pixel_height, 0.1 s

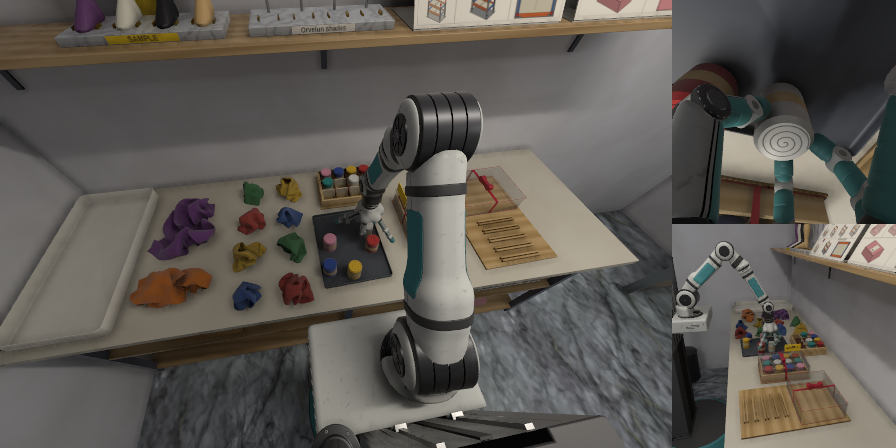R 123 789 569, 4 99 10, 38 -10 92, 46, tips 0 -32 146, 112 -36 130, 18 25 147, -18 25 146, -111 -36 131. Base. Camera 854, 0 81 59, 100 0 0

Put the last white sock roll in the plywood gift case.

R366222078500500500484t500511495i495502504m494490495r505493497l507502506 B500500500
